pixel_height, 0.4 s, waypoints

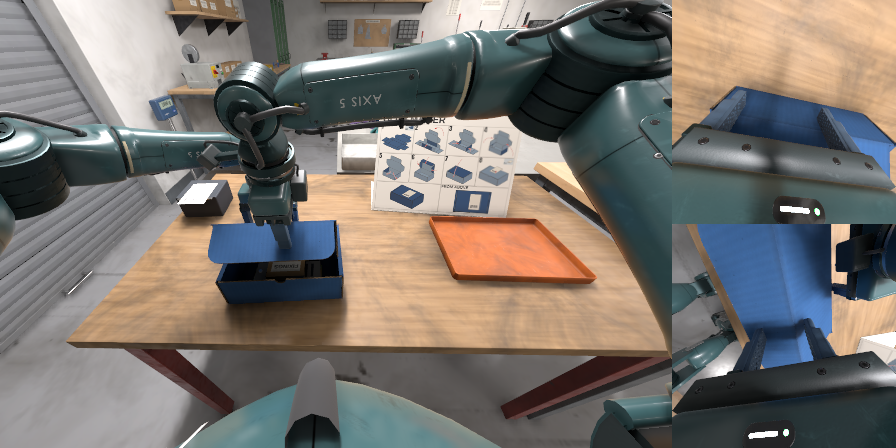R -88 259 299, -1 98 19, -5 -19 98, 54. L -159 378 434, -1 100 0, 100 1 6, 100. Base. Head -4 40. Camera 446, 0 64 77, 100 0 0

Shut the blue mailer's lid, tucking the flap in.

R288237156509500500492 L273227067500500500500 B500500500
